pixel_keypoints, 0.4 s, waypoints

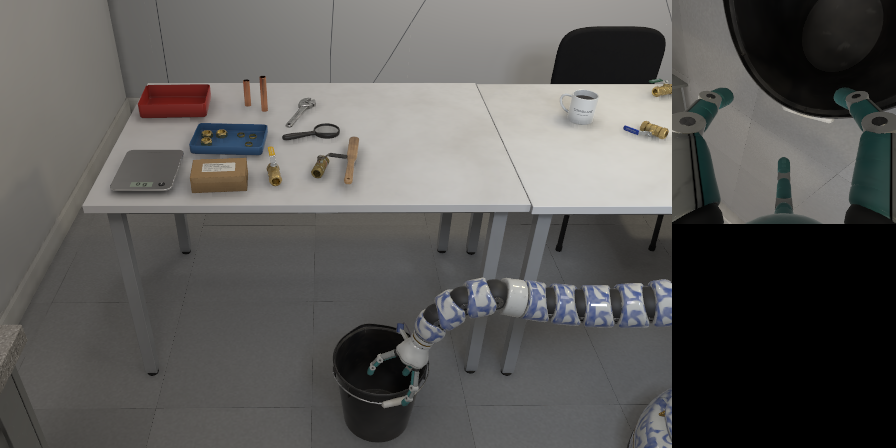R 161 431 1789, -42 79 45, 90 42 10, 123, tips 0 -70 147, 60 35 147, -60 35 147. Camera 1709, 1 -81 -58

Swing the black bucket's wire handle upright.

R573716537536748538571771535t500510500i483491500m517491500
